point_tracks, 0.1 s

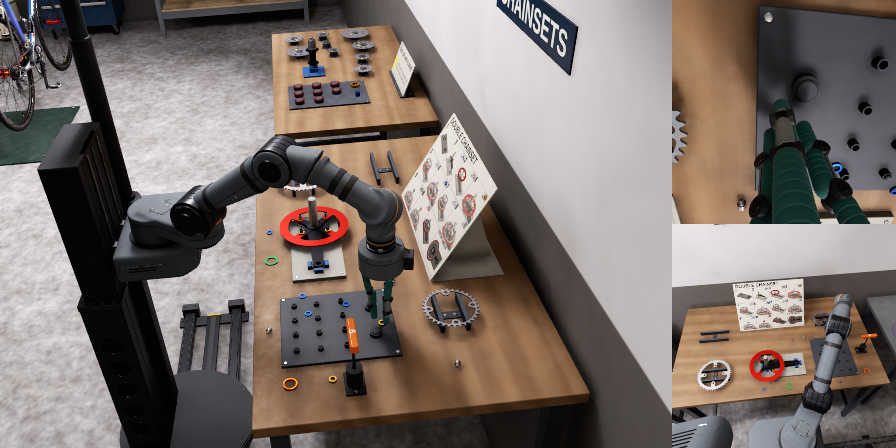R 108 208 1503, 6 82 57, -61 48 -63, 23. Base. Camera 1070, -5 -82 -57
0: (380.5, 272.5, 1.435)
1: (386.4, 307.3, 1.517)
2: (376.1, 317.7, 1.490)
base: (0.000, 0.000, 0.000)

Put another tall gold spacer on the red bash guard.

0: (380.1, 276.7, 1.441)
1: (386.1, 311.1, 1.523)
2: (375.8, 321.6, 1.496)
